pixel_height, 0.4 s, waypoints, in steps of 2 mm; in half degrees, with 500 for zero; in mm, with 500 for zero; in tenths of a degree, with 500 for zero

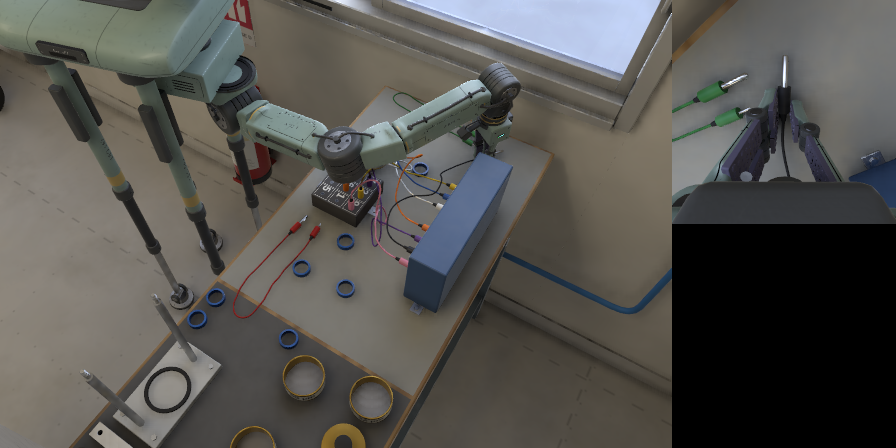R 347 1044 937, 9 99 10, 38 6 -92, 12. Base. Camera 1963, -2 82 57, 100 3 0

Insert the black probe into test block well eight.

R475128507517547488488 B500500500
